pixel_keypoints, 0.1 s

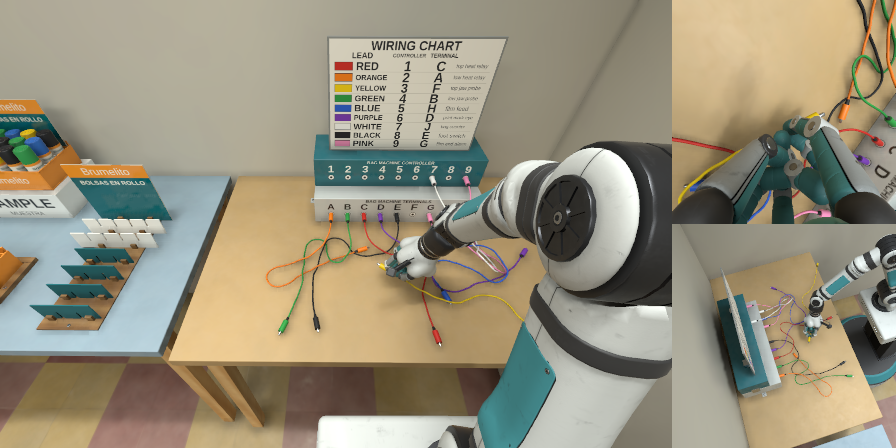R 160 128 811, -30 50 81, 33 -75 58, 16, tips 0 24 104, 11 -4 146, 8 11 146, 4 -10 126, 23 9 80. Base. Head 0 45. Camera 1557, 0 -71 -71

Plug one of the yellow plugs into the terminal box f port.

R584543500559583497562561503t500503494i499502499m500497499r507494488l497498513 B500500500
